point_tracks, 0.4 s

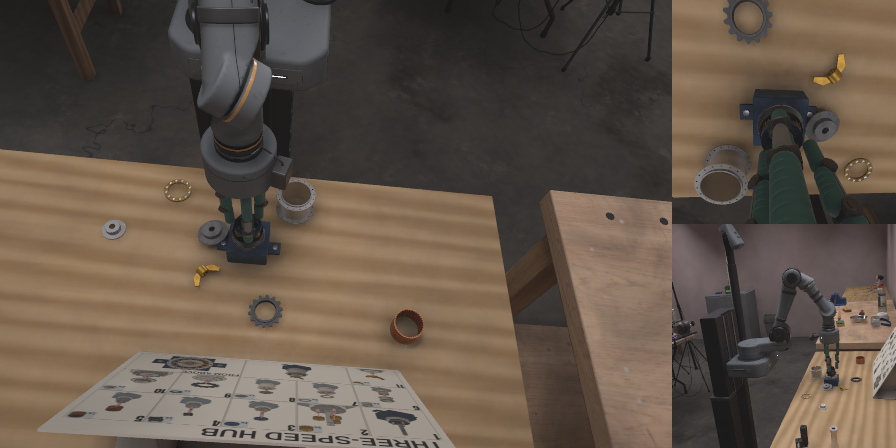R -151 -5 801, -12 51 85, -71 55 -43, 40. Base. Camera 795, 12 -51 -85
0: (240.9, 177.5, 0.699)
1: (258.7, 210.2, 0.814)
2: (229.9, 230.1, 0.788)
base: (0.000, 0.000, 0.000)

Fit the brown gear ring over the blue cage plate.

0: (239.0, 153.8, 0.652)
1: (258.2, 192.1, 0.767)
2: (227.5, 212.6, 0.741)
